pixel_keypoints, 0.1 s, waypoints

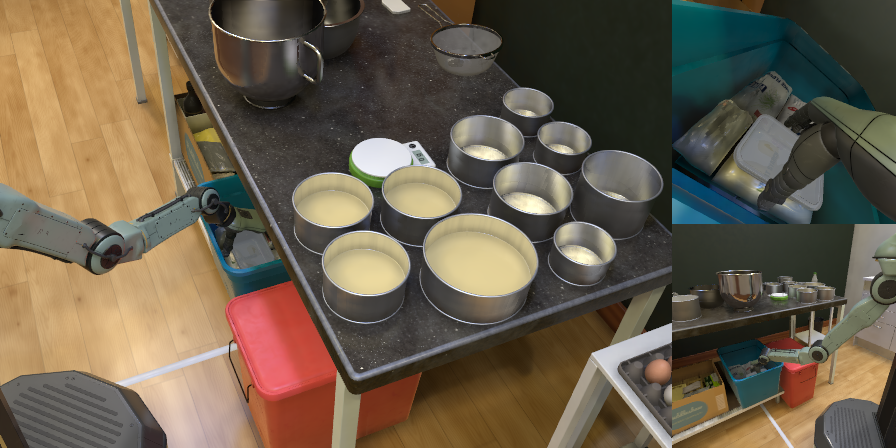R -240 59 2095, -4 71 70, 90 -28 33, 115, tips 19 -13 147, 27 125 149, 5 126 150, -16 126 145. Camera 1698, 4 -71 -70

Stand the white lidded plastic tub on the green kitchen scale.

R412484500391540500436520500t500501501i500498501m500498500r500498500
